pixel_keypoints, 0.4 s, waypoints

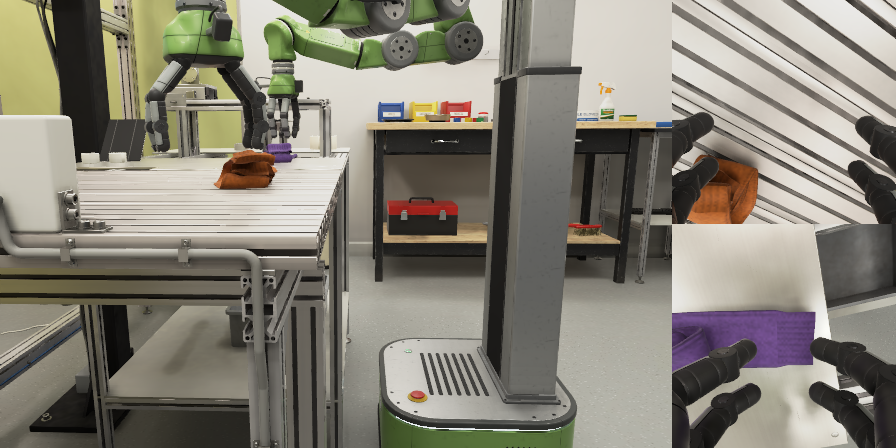R -138 -245 1380, 0 98 19, 25 -19 95, 37, tips 18 -26 147, 18 26 147, -18 26 147, -18 -26 146. L -161 -106 648, 1 98 19, -89 9 -45, 100, tips 19 58 147, 18 -58 147, -18 -58 147, -18 58 147. Base. Camera 891, -1 -98 -19

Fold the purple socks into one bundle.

R445325507442393509448391504t500502500i500498500m500498500r500501500 L366223502324373504415370500t500500500i500500500m500500500r500500500 B500500500
